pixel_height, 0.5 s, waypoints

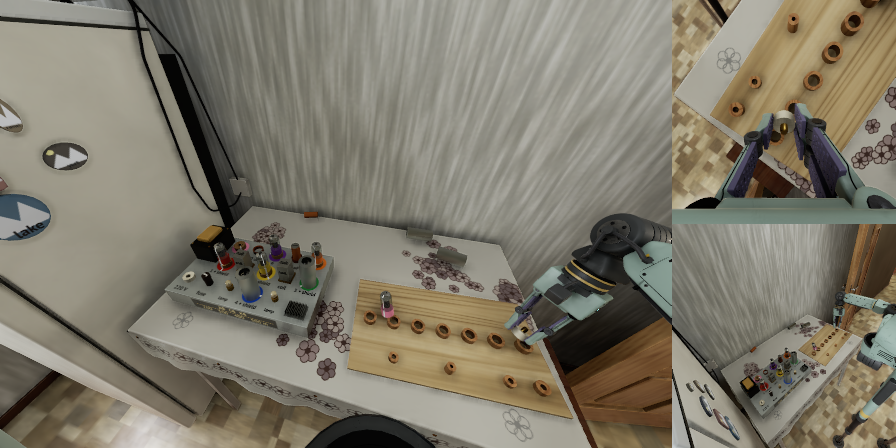R 407 475 241, -30 95 -12, -39 0 92, 26. Base. Head 20 38. Camera 566, 0 62 79, 100 0 0

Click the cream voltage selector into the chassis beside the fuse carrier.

R503310086493550543494 B500500500
